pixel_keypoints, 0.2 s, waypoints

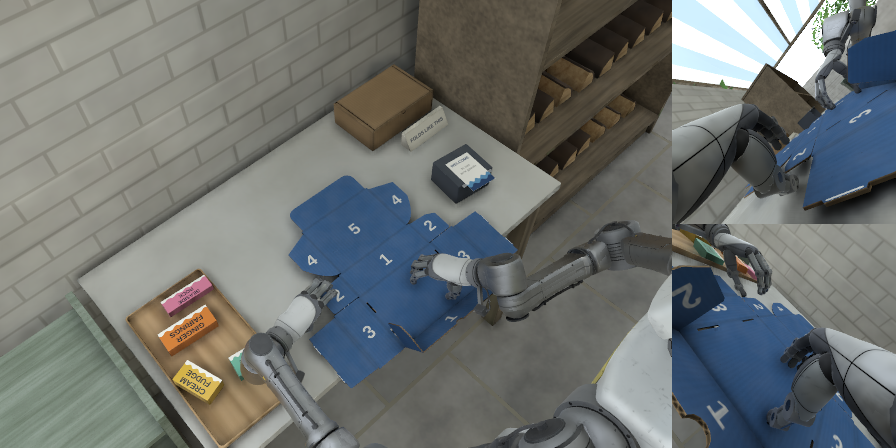R 235 155 1546, -14 45 88, -86 -50 12, 75, tips 11 6 134, 25 97 135, 7 97 135, -11 97 131. L -29 189 1517, 37 -15 92, -46 83 32, 48, tips 13 -19 134, 25 -83 135, 6 -83 135, -11 -83 131. Base. Camera 2173, -4 -59 -81

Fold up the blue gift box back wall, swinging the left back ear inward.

R614575498612612504578577497t500499500i499500500m500500500r500500500 L469634502483631503496594502t500500500m500500500r500500500 B500500500
